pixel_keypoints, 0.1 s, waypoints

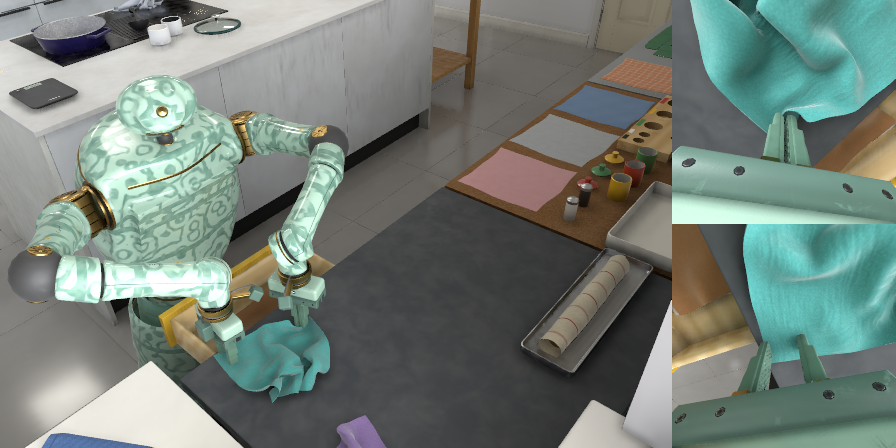R -229 271 1237, 6 80 59, 65 42 -64, 32. L -76 210 1280, 6 80 59, -92 -19 34, 3. Base. Camera 1734, -6 -80 -60

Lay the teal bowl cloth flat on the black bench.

R381632499387684496397701502 L459580500459639501470644499 B500499500
